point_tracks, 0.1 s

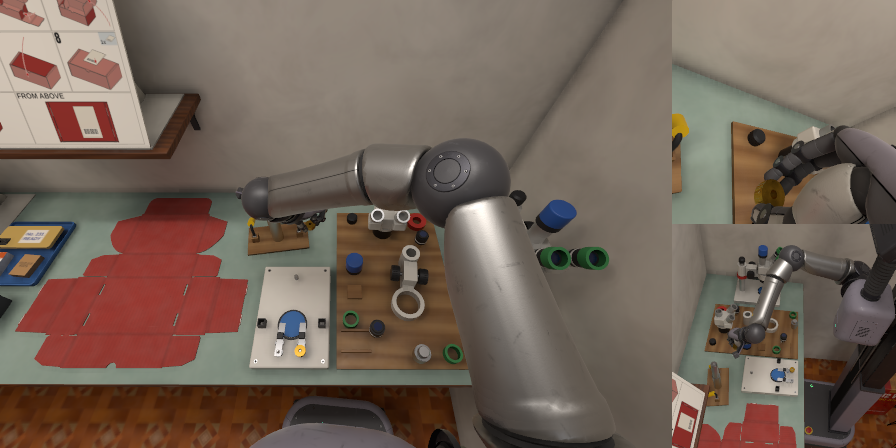R -58 -1 644, 0 59 81, 69 -59 42, 16, tips 12 23 104, 20 51 105, 5 51 105, -9 36 47. Base. Camera 683, 0 -59 -81
0: (304.9, 186.1, 0.547)
1: (303.8, 227.2, 0.637)
2: (315.2, 217.9, 0.652)
3: (0.012, 0.023, 0.104)
4: (0.020, 0.051, 0.105)
5: (0.005, 0.051, 0.105)
6: (-0.009, 0.036, 0.047)
base: (0.000, 0.000, 0.000)

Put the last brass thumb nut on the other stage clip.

0: (295.8, 191.0, 0.526)
1: (299.2, 231.3, 0.618)
2: (304.8, 224.6, 0.628)
3: (0.014, 0.035, 0.101)
4: (0.019, 0.046, 0.104)
5: (0.005, 0.046, 0.102)
